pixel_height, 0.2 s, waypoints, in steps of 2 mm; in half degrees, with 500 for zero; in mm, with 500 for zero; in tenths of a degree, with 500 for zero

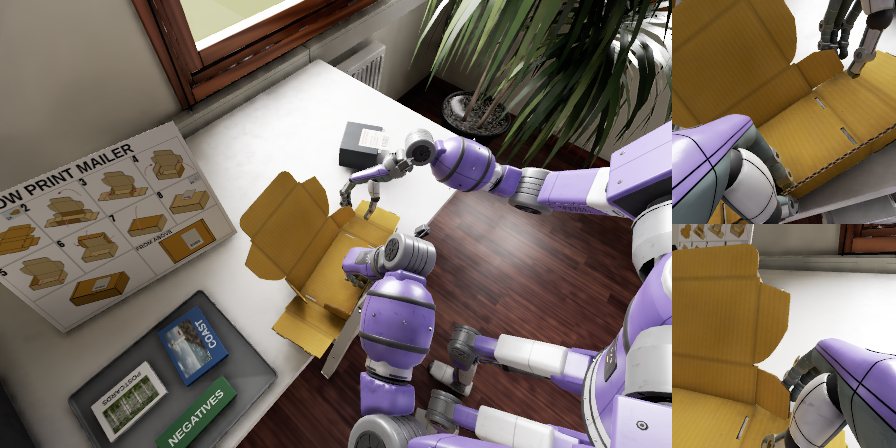R 70 682 461, -20 79 -58, -86 14 49, 47, tips 15 16 125, 21 79 125, 4 77 125, -12 78 121. L 89 696 284, 18 98 -8, 86 -19 -47, 0, tips 14 -31 123, 20 -43 123, 5 -45 123, -12 -45 120. Base. Camera 1464, 2 85 52, 100 -3 0

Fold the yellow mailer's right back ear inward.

R357217392495501516499i500499500m500500500r500500500 L365278380499500500500t505469487i499512493m500505497r500501499 B500500500
